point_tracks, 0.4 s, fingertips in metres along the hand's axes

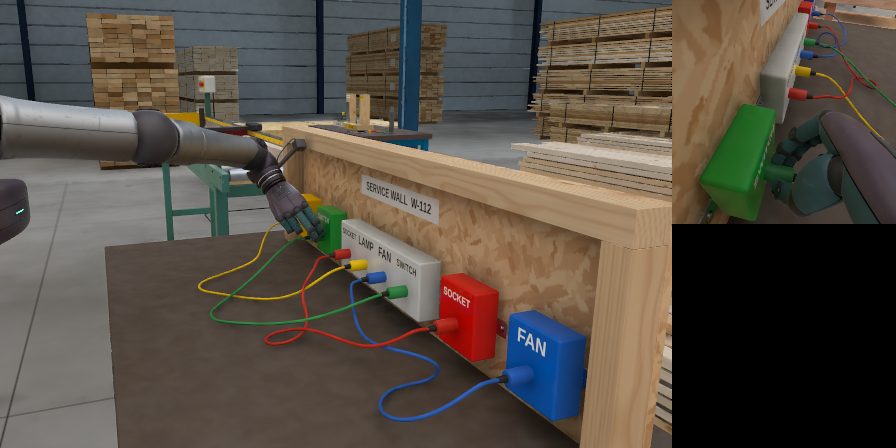R -45 21 1335, 51 80 33, 27 22 -94, 12, tips 10 32 123, 23 58 125, 6 61 126, -10 43 56, -22 42 51. Base. Camera 412, 0 -97 -23
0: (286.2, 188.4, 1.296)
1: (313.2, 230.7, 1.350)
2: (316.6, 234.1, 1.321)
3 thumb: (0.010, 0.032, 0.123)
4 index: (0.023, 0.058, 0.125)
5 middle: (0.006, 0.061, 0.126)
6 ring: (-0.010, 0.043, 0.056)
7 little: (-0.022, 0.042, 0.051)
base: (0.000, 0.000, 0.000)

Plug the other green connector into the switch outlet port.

0: (284.9, 189.0, 1.294)
1: (312.6, 232.0, 1.344)
2: (314.8, 234.1, 1.325)
3 thumb: (0.019, 0.061, 0.112)
4 index: (0.021, 0.044, 0.120)
5 middle: (0.005, 0.043, 0.118)
7 little: (-0.022, 0.041, 0.051)
base: (0.001, 0.000, 0.000)
